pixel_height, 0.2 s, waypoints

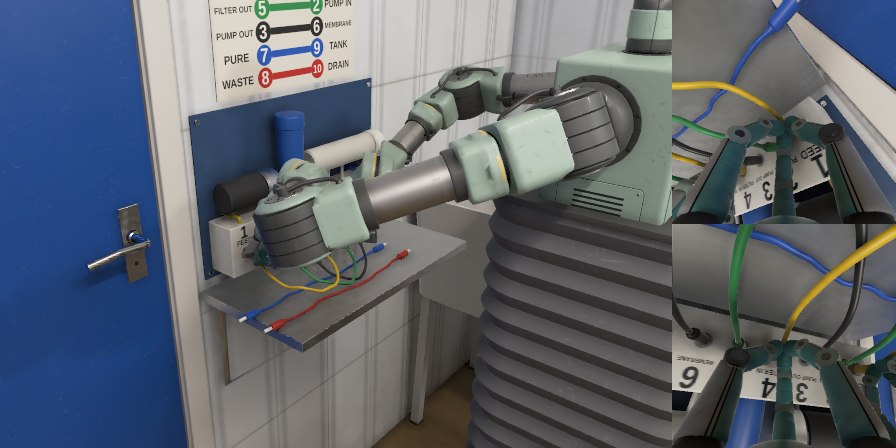R -58 537 1216, -56 72 41, -74 -21 -64, 0, tips 0 -9 147, 6 3 146, -4 3 145. L -152 541 1107, -39 82 42, -81 -8 -59, 0, tips 0 9 147, 3 -6 144, -7 -4 145. Base. Camera 628, 0 39 92, 100 1 0

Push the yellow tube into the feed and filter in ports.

R308233091501500501517t500520488i476487482m519489485 L258256089499499501512t500481488i483513486m521512484 B500500500
